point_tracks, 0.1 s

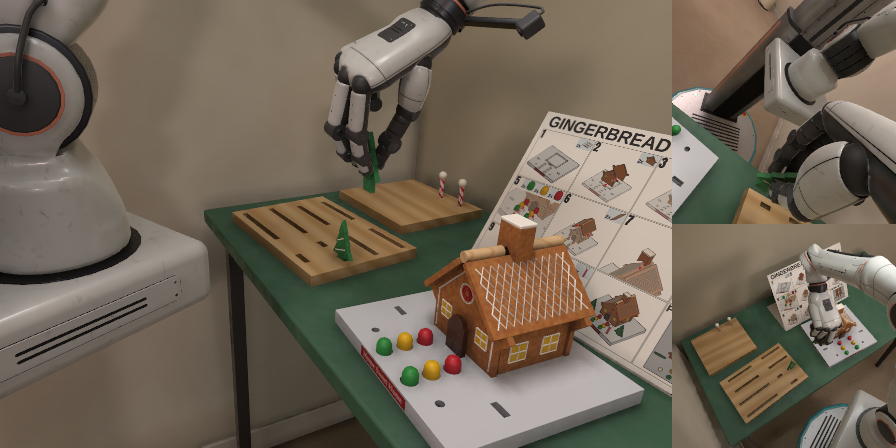R 47 -92 705, -13 82 56, -90 14 -41, 3, tips 21 54 176, 34 78 178, 9 79 177, -14 60 80, -31 60 73. Base. Camera 1181, 3 -93 -37
0: (385.7, 70.2, 0.638)
1: (376.8, 155.6, 0.710)
2: (362.1, 157.0, 0.700)
3: (0.021, 0.054, 0.176)
4: (0.034, 0.078, 0.178)
5: (0.009, 0.079, 0.177)
6: (-0.014, 0.060, 0.080)
7: (-0.031, 0.060, 0.073)
base: (0.000, 0.000, 0.000)

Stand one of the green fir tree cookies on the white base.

0: (408.9, 65.8, 0.591)
1: (396.0, 158.3, 0.662)
2: (382.3, 159.4, 0.654)
3: (0.023, 0.068, 0.172)
4: (0.032, 0.072, 0.175)
5: (0.008, 0.072, 0.174)
6: (-0.014, 0.060, 0.079)
